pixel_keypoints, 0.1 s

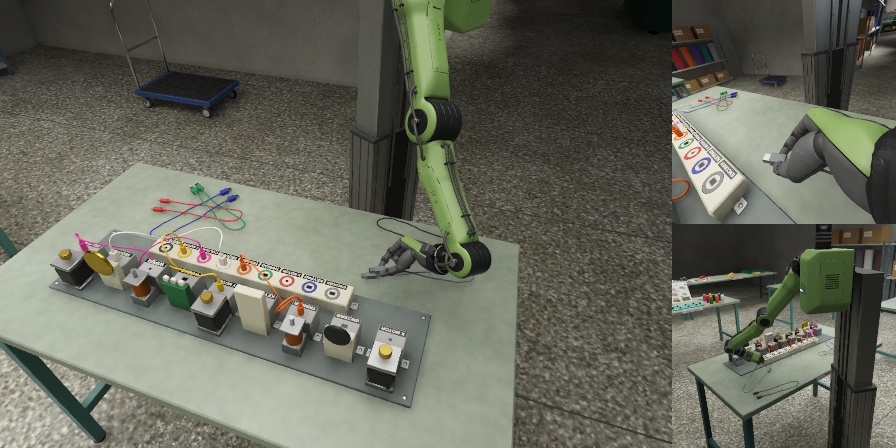R 114 105 969, -67 58 47, -3 -65 76, 3, tips 16 36 124, 15 62 125, 7 45 63, -10 43 55. Base. Camera 796, -1 -75 -66

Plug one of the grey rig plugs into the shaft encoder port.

R586525500546571494545564490t500510497i502489497m500500500r500500500 B500500500
